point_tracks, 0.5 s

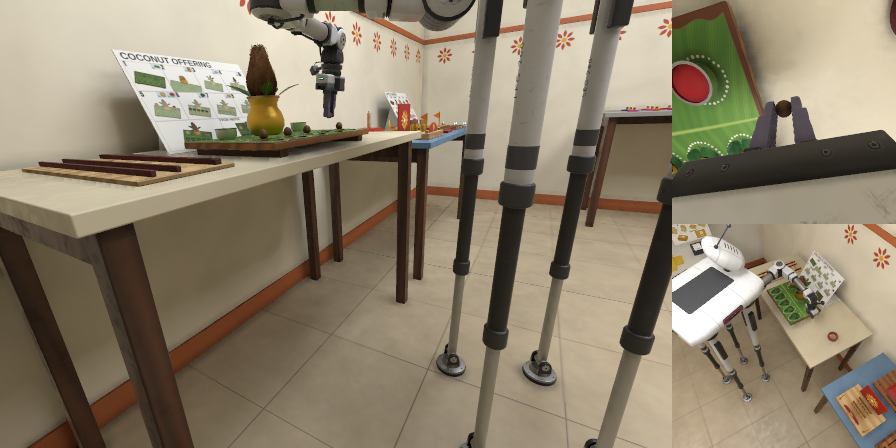R -24 -380 1100, -7 91 40, 52 -31 80, 19. Base. Camera 866, -5 -94 -33
0: (330.3, 74.2, 1.052)
1: (324.8, 112.7, 1.085)
2: (330.9, 112.3, 1.116)
base: (0.000, 0.000, 0.000)

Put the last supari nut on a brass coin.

0: (329.3, 66.3, 0.927)
1: (323.9, 110.1, 0.960)
2: (329.7, 109.9, 0.987)
